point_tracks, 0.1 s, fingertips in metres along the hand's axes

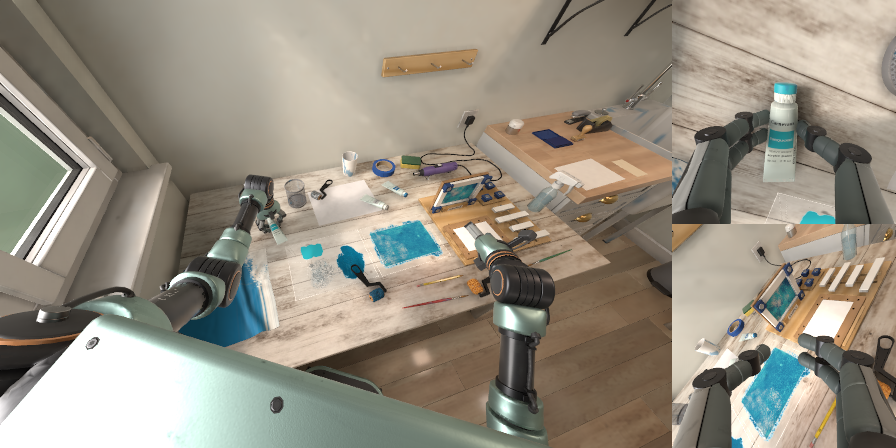R 388 26 607, 27 -36 90, 74 67 5, 30, tips 0 -24 145, 12 23 147, -12 23 146. L -249 4 891, -6 51 86, 83 -45 32, 27, tips 0 21 146, 12 -22 146, -12 -24 146. Base. Head 14 52. Camera 726, 0 -61 -79
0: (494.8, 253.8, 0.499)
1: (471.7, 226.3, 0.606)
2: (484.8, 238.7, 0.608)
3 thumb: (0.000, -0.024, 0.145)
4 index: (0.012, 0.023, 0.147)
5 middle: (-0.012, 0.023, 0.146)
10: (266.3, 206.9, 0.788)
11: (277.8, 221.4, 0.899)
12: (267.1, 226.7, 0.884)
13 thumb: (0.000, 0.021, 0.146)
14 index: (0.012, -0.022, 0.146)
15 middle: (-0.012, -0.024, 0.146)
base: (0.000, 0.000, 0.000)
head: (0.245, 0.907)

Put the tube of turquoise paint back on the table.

0: (496.2, 253.9, 0.501)
1: (472.4, 227.4, 0.608)
2: (485.3, 240.0, 0.611)
3 thumb: (0.000, -0.025, 0.145)
4 index: (0.012, 0.024, 0.147)
5 middle: (-0.012, 0.024, 0.146)
10: (266.2, 206.8, 0.788)
11: (276.1, 222.2, 0.896)
12: (268.8, 225.8, 0.886)
13 thumb: (0.000, 0.009, 0.142)
14 index: (0.012, -0.012, 0.143)
15 middle: (-0.012, -0.015, 0.144)
